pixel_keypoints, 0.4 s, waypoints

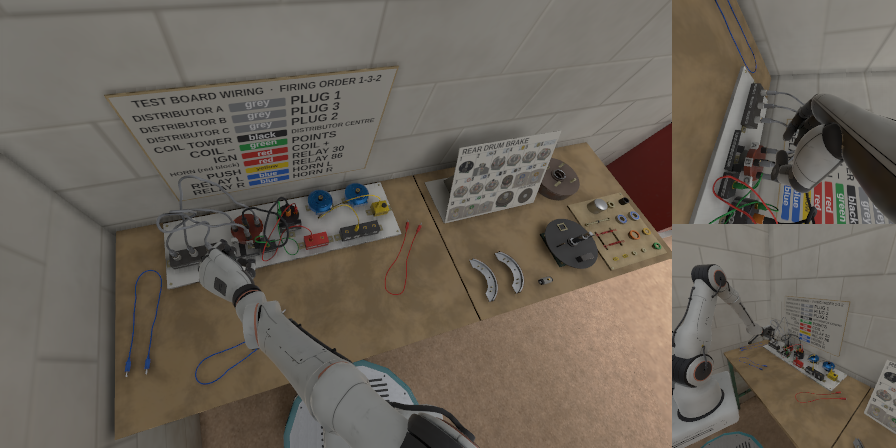R -284 91 843, -1 -39 92, -96 -24 -11, 10, tips 24 45 155, 25 89 157, 9 62 105, -14 57 94, -31 56 84. Base. Camera 989, 11 -43 -89

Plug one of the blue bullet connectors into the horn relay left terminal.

R393600510405563508396563508t500499500i500499500m500500500r500500499l501500500
